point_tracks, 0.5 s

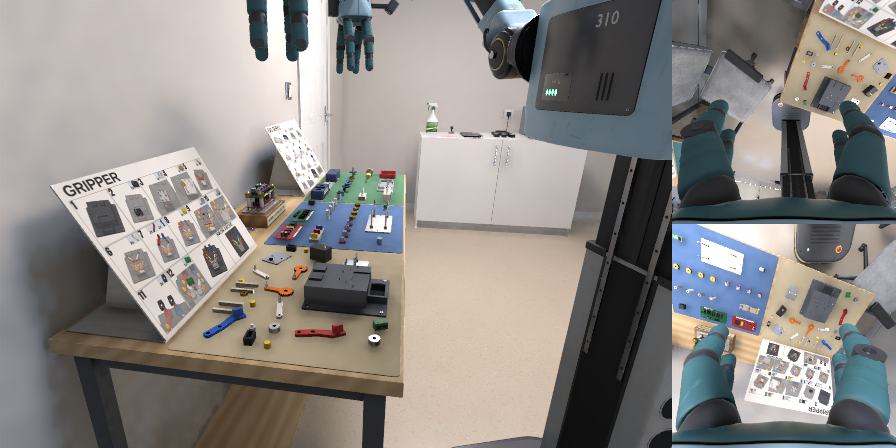R 37 -334 809, 0 94 33, 16 33 -93, 112, tips 19 -66 131, 19 66 131, -19 66 131, -19 -66 131. L -62 -192 408, 0 94 33, -16 -33 93, 112, tips 19 66 131, 19 -66 131, -19 -66 131, -19 66 131. Base. Camera 401, 0 -94 -33
0: (353.3, 0.1, 0.769)
1: (346.6, 66.4, 0.870)
2: (359.3, 62.7, 0.747)
3: (0.019, -0.066, 0.131)
4: (0.019, 0.066, 0.131)
5: (-0.019, 0.066, 0.131)
6: (-0.019, -0.066, 0.131)
10: (270.4, -94.8, 0.368)
11: (276.0, 48.6, 0.469)
12: (278.4, 34.2, 0.347)
13: (0.019, 0.066, 0.131)
14: (0.019, -0.066, 0.131)
15: (-0.019, -0.066, 0.131)
16: (-0.019, 0.066, 0.131)
base: (0.000, 0.000, 0.000)

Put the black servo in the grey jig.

0: (353.6, -0.2, 0.768)
1: (346.8, 66.2, 0.869)
2: (359.5, 62.5, 0.747)
10: (270.9, -95.7, 0.368)
11: (276.2, 48.1, 0.469)
12: (278.7, 33.8, 0.346)
base: (0.035, -0.028, 0.266)
